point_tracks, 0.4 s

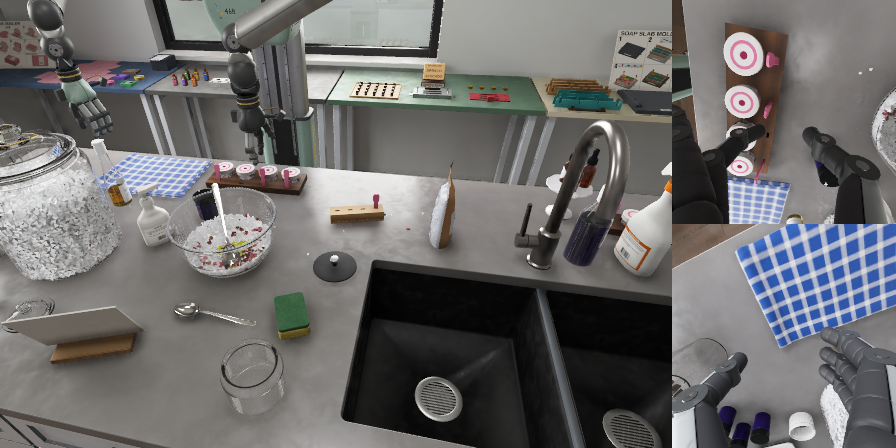R -755 -300 1233, 3 79 61, 87 28 -40, 78, tips 0 -49 145, 23 46 147, 0 46 147, -23 47 147. L -228 -202 1157, 4 79 61, -11 61 -78, 40, tips 0 30 145, 23 -100 131, 0 -28 147, -23 -101 130. Base. Camera 1597, -3 -79 -62
0: (74.5, 87.4, 1.160)
1: (81.5, 123.2, 1.253)
2: (101.3, 129.0, 1.213)
3: (0.000, -0.049, 0.145)
4: (0.023, 0.046, 0.147)
5: (0.000, 0.046, 0.147)
6: (-0.023, 0.047, 0.147)
10: (249.6, 113.9, 1.084)
11: (253.9, 158.4, 1.134)
12: (259.3, 148.6, 1.181)
13: (0.000, 0.030, 0.145)
14: (0.023, -0.100, 0.131)
15: (0.000, -0.028, 0.147)
16: (-0.023, -0.101, 0.130)
base: (0.000, 0.000, 0.000)

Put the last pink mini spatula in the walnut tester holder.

0: (74.6, 87.3, 1.160)
1: (81.5, 123.2, 1.253)
2: (101.4, 128.9, 1.213)
5: (0.000, 0.047, 0.147)
6: (-0.023, 0.046, 0.147)
10: (283.5, 117.7, 1.052)
11: (286.9, 163.4, 1.101)
12: (290.3, 153.2, 1.149)
14: (0.023, -0.103, 0.129)
16: (-0.023, -0.103, 0.129)
